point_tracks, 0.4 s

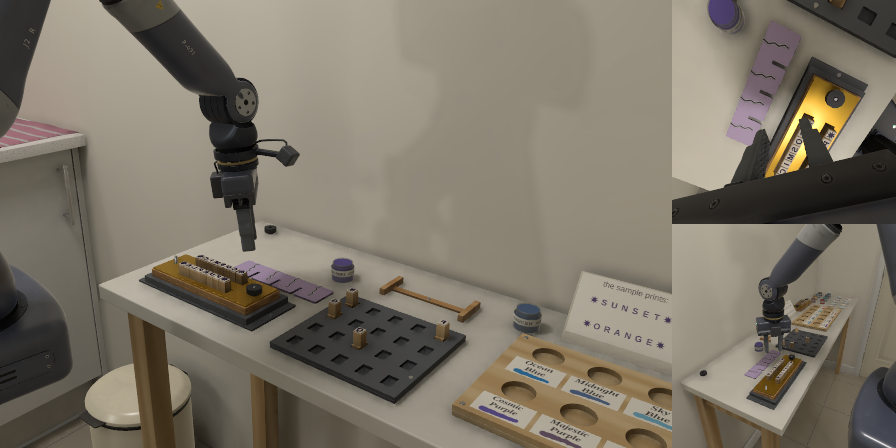R -141 23 1055, 9 93 35, 7 35 -93, 37. Camera 493, 1 -93 -36
0: (237.7, 166.0, 1.012)
1: (248.9, 230.7, 1.082)
2: (247.0, 243.7, 1.028)

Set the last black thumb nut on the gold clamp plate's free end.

0: (229.9, 152.9, 1.089)
1: (235.7, 212.2, 1.164)
2: (250.5, 221.7, 1.120)
